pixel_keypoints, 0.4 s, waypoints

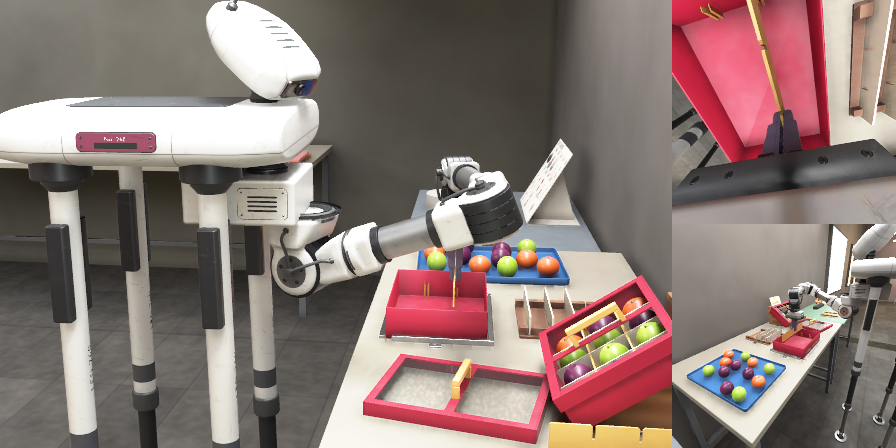R 258 108 1751, 1 97 22, 99 3 -16, 2. Base. Camera 1481, -1 -97 -24

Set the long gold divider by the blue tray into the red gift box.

R618500502613580501620580502 B500500500
